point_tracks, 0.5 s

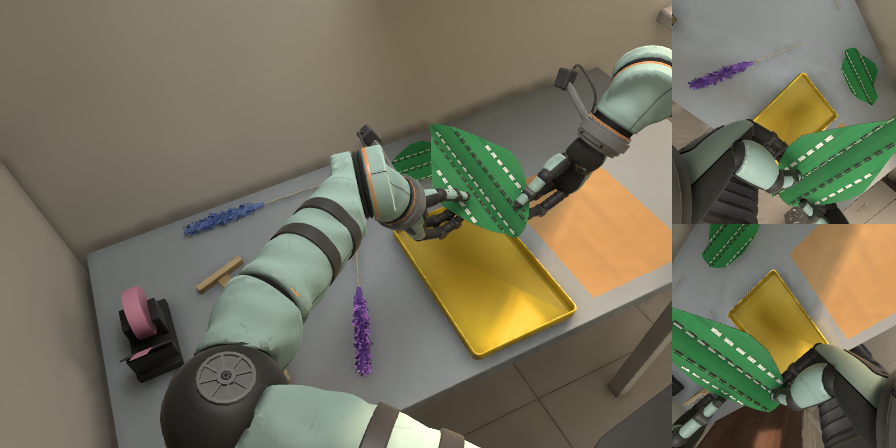R 249 -27 732, -83 56 -5, 30 51 81, 0, tips 11 33 104, 17 41 105, 4 44 105. L 165 -25 732, 88 -24 41, 13 -71 -70, 15, tips 13 -26 105, 18 -54 106, 4 -52 105. Base. Camera 1569, -8 -63 -77
0: (592.7, 153.7, 0.738)
1: (520.2, 198.8, 0.724)
2: (520.6, 206.9, 0.740)
3: (0.011, 0.033, 0.104)
4: (0.017, 0.041, 0.105)
5: (0.004, 0.044, 0.105)
10: (382.3, 226.7, 0.683)
11: (461.4, 195.0, 0.720)
12: (454.0, 213.9, 0.744)
13: (0.013, -0.026, 0.105)
14: (0.018, -0.054, 0.106)
15: (0.004, -0.052, 0.105)
base: (0.000, 0.000, 0.000)

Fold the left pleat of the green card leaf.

0: (592.8, 153.5, 0.737)
1: (520.2, 198.6, 0.724)
2: (520.6, 206.6, 0.740)
3: (0.013, 0.046, 0.100)
4: (0.017, 0.035, 0.103)
5: (0.004, 0.041, 0.104)
10: (365.6, 216.5, 0.693)
11: (444.7, 185.9, 0.730)
12: (438.2, 204.0, 0.753)
14: (0.018, -0.053, 0.106)
15: (0.004, -0.053, 0.105)
